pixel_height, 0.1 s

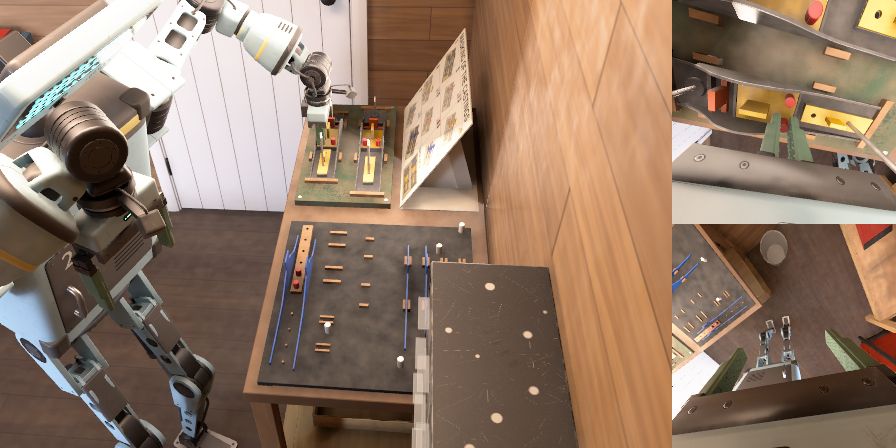R -290 634 571, 0 100 0, -47 0 -88, 110. L -87 1071 1412, 0 100 0, -10 0 -99, 11. Base. Camera 1124, -3 70 71, 100 5 0

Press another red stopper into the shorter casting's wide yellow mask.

R136267491 L321137053500500500489 B500500500
